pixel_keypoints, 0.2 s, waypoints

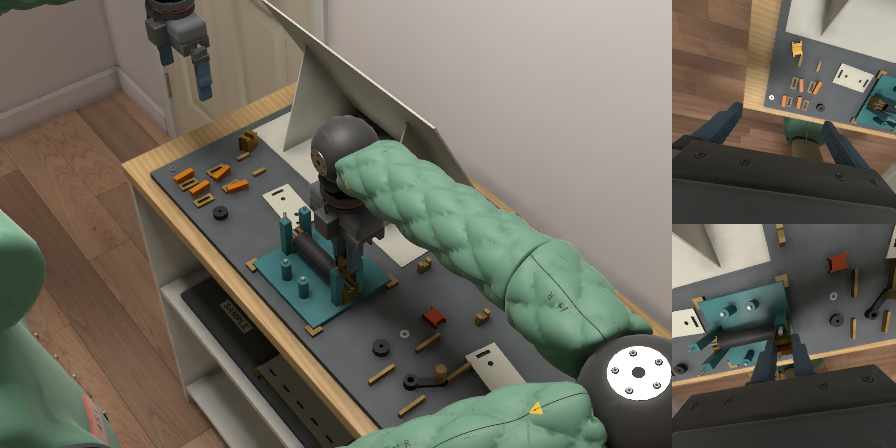R 16 48 1210, 2 69 73, 61 57 -55, 21. L -245 -243 1347, 1 69 73, 62 57 -55, 110. Camera 1033, -1 -68 -73

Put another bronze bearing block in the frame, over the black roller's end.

R509465504506545498515558508 L338180500
